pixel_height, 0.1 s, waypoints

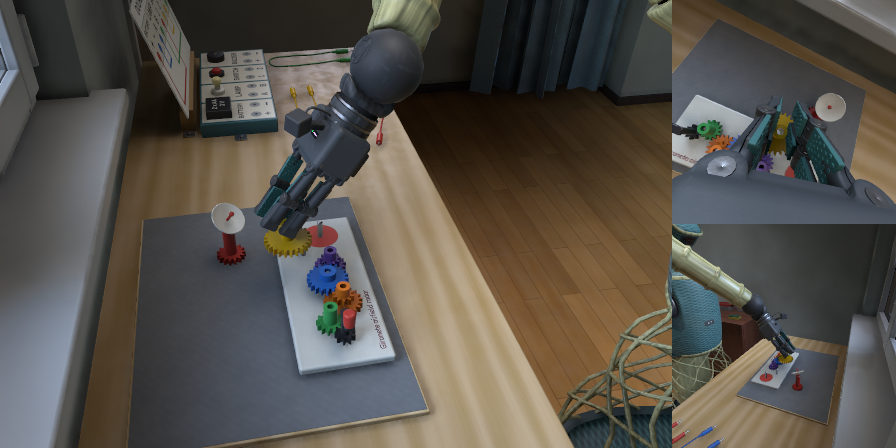R -72 492 664, -57 79 -22, -35 1 94, 17. Camera 619, 0 61 80, 100 0 0

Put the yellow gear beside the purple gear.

R293207111501498500493
